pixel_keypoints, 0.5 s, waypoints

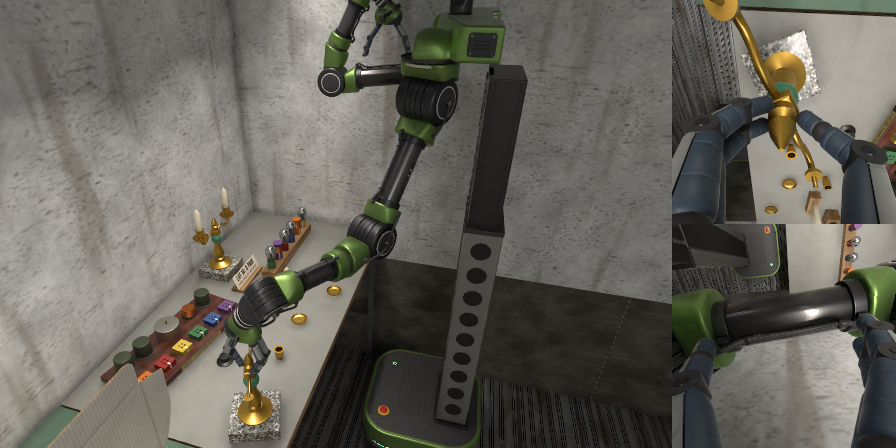R 173 -581 1517, 1 87 49, -96 -13 25, 126, tips 0 -75 146, 12 74 147, -12 74 147. L -217 344 1104, 1 87 49, -94 -16 31, 23, tips 0 21 144, 12 -18 146, -12 -20 146. Base. Camera 1854, -1 -87 -49

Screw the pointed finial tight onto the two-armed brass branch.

R551185501571244500529242500 L406652499408708490416704509t500483493i500514495m500514495 B500500500
